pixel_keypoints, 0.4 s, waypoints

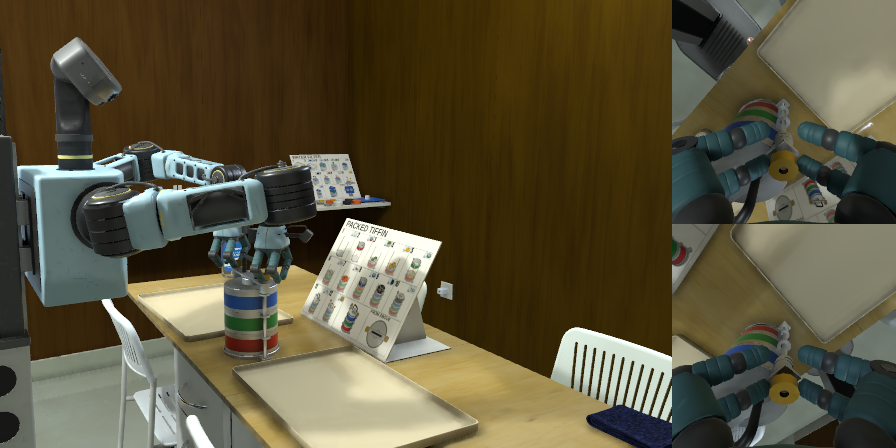R -141 133 1364, -1 99 16, -22 15 -96, 22, tips 19 -19 109, 19 19 109, -19 20 109, -19 -20 109. L -257 110 1503, -1 99 16, 22 -15 96, 22, tips 18 19 109, 19 -19 109, -19 -20 109, -19 20 109. Base. Camera 524, 1 -99 -16

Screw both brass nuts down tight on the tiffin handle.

R433510494437589485430591504t500513490i500480484m500480484r500520484 L397493506401564497394566514t500487490i500520484m500520484r500480484 B500500500
